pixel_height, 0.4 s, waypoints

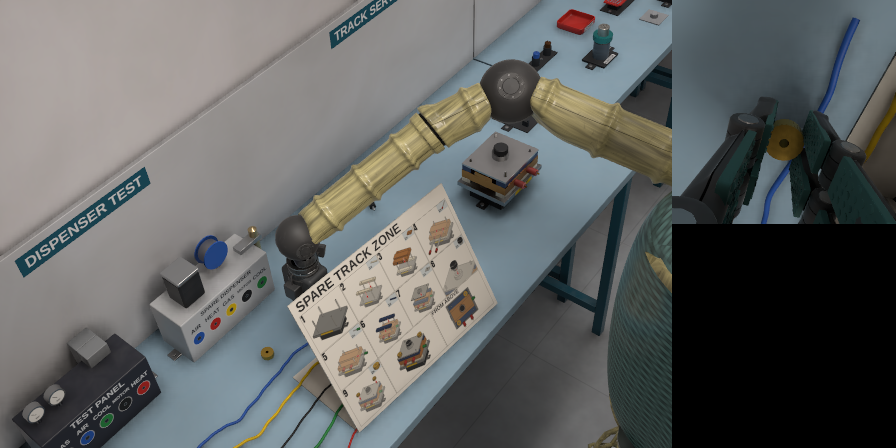R -197 1392 1133, 0 100 0, 77 0 -64, 22. Base. Camera 1440, -8 70 71, 99 11 0

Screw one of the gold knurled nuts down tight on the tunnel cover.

R350249101500464500480 B500500500
